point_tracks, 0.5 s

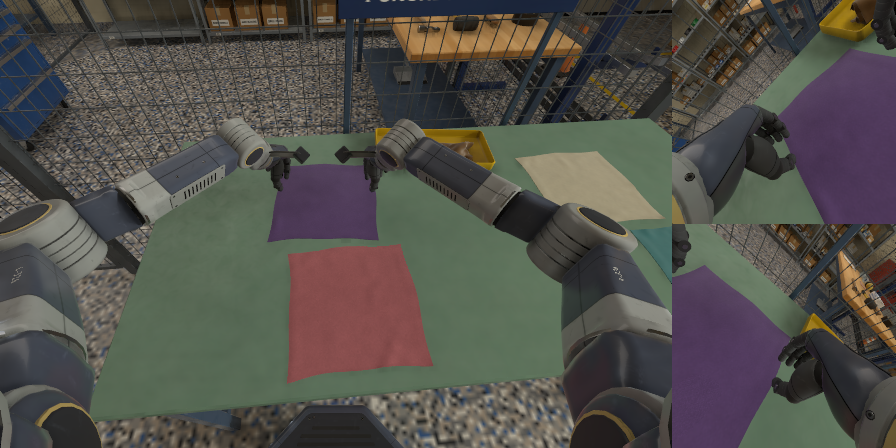R 91 -108 767, 0 60 80, -10 -80 59, 28, tips 15 27 123, 21 70 125, 4 71 125, -12 72 121, -28 75 109. L -139 -110 766, 0 59 81, -14 80 -59, 28, tips 15 -27 123, 21 -70 125, 4 -71 125, -12 -72 122, -27 -74 109. Base. Head 0 52. Camera 1452, 0 -61 -79
0: (375.4, 143.0, 0.671)
1: (371.9, 187.8, 0.753)
2: (368.8, 174.3, 0.781)
3: (0.015, 0.027, 0.123)
4: (0.021, 0.070, 0.125)
5: (0.004, 0.071, 0.125)
6: (-0.012, 0.072, 0.121)
7: (-0.028, 0.075, 0.109)
10: (273.1, 142.2, 0.669)
11: (278.6, 187.0, 0.752)
12: (283.2, 173.5, 0.780)
13: (0.015, -0.027, 0.123)
14: (0.021, -0.070, 0.125)
15: (0.004, -0.071, 0.125)
16: (-0.012, -0.072, 0.122)
17: (-0.027, -0.074, 0.109)
base: (0.000, 0.000, 0.000)
head: (-0.001, 0.909)

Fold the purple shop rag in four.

0: (371.5, 156.3, 0.693)
1: (369.0, 199.5, 0.772)
2: (365.4, 184.3, 0.805)
3: (0.015, 0.022, 0.124)
4: (0.022, 0.072, 0.125)
5: (0.004, 0.072, 0.126)
7: (-0.028, 0.074, 0.109)
10: (274.5, 156.1, 0.691)
11: (279.9, 199.3, 0.771)
12: (284.2, 184.0, 0.803)
13: (0.015, -0.022, 0.124)
14: (0.021, -0.072, 0.125)
15: (0.004, -0.071, 0.124)
